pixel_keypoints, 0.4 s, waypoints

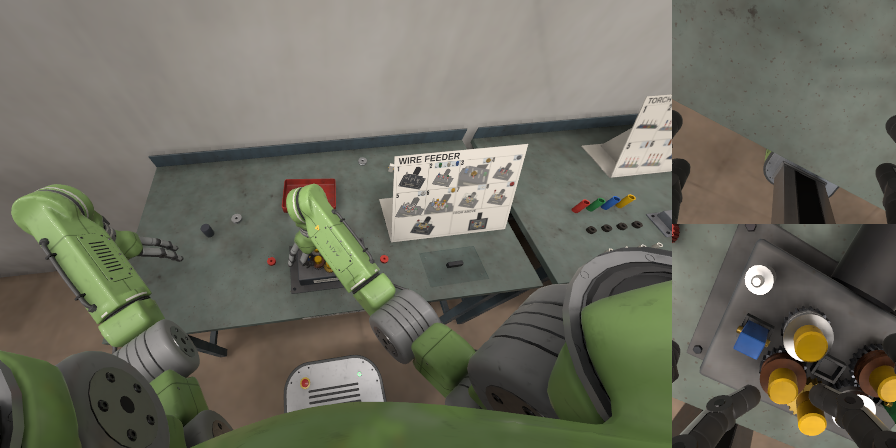R -62 89 793, 0 52 85, 80 -51 32, 126, tips 18 -75 146, 18 72 147, -18 25 146, -18 -25 147. L -473 112 660, 0 53 85, 80 -51 32, 126, tips 18 74 147, 18 -74 147, -18 -74 147, -18 74 147. Base. Head -8 58. Camera 825, 0 -53 -85

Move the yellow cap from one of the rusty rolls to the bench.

R475515508t500500500i500500500m500500500r500500500 L277533500 B500500500 E499499
